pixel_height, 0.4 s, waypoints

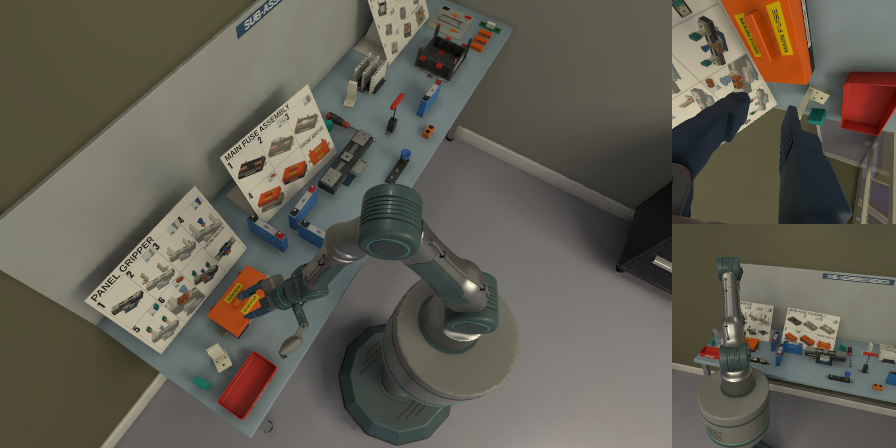R -175 1159 334, -68 73 -10, 41 25 -88, 40. Base. Camera 1334, 5 88 47, 100 -6 0

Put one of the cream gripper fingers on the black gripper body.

R230344105460481511500
